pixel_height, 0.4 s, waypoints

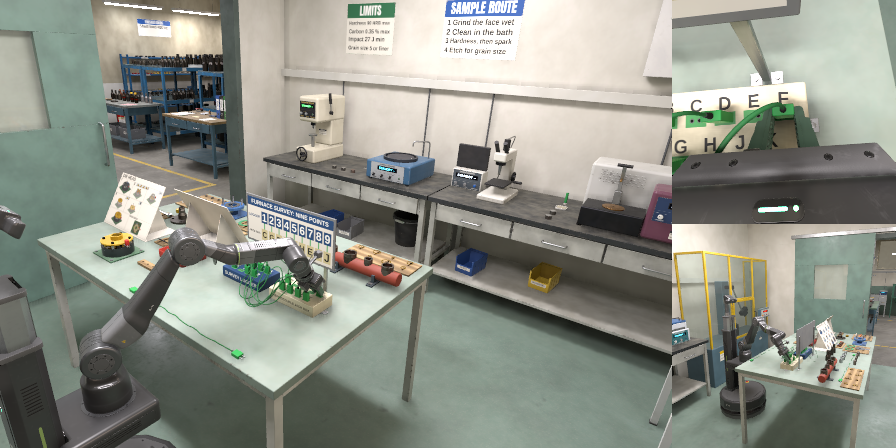R -38 871 1503, 35 82 46, 79 0 -61, 24. Base. Camera 948, 1 36 93, 100 -4 0

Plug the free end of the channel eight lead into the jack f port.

R317290075499500501515 B500500500
